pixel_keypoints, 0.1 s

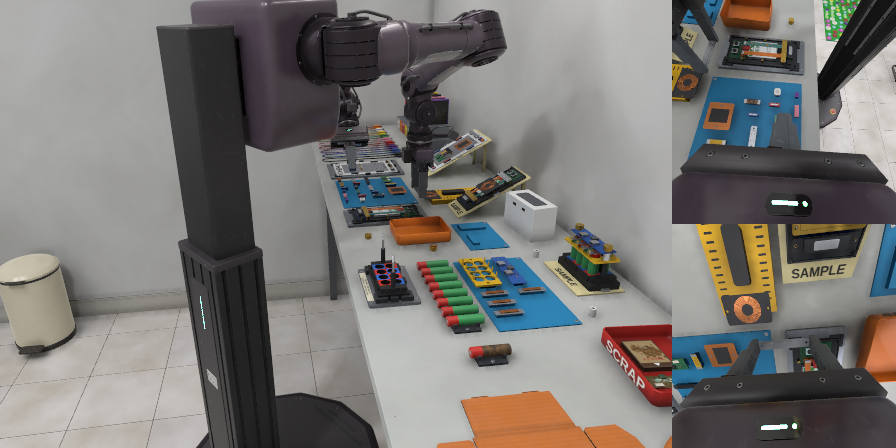R 224 -97 1459, 4 92 39, 11 39 -92, 71. L 48 -167 1564, 9 93 -35, -99 7 -8, 0. Base. Camera 1391, -3 -92 -39

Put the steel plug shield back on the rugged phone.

R572388478568445476575461481 L511359500 B500500500
